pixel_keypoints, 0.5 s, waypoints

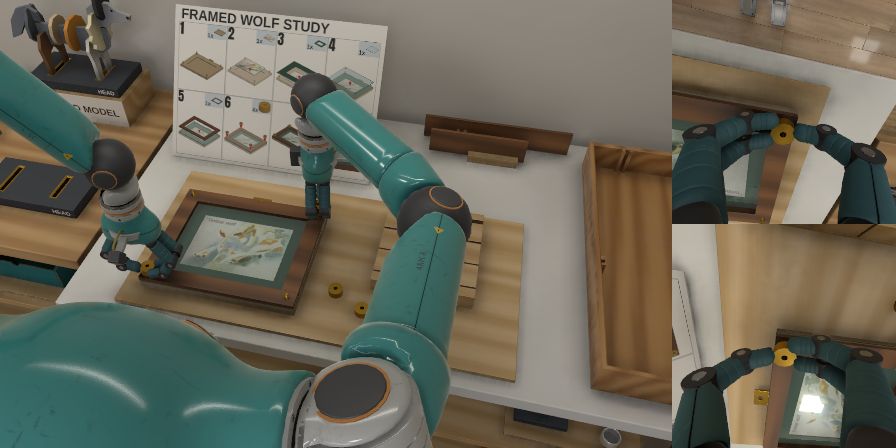R -27 -31 1104, 3 69 72, -5 72 -69, 15, tips 0 -18 130, 12 11 129, -12 17 131. L -315 79 1026, 1 69 72, -100 -6 7, 16, tips 0 18 130, 12 -13 130, -12 -17 131. Base. Camera 1636, -2 -69 -73

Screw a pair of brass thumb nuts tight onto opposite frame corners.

R475380482477455479480465489t500506497i500498499m500491496 L294494500307567499319569500t500492496i500503499m500508496
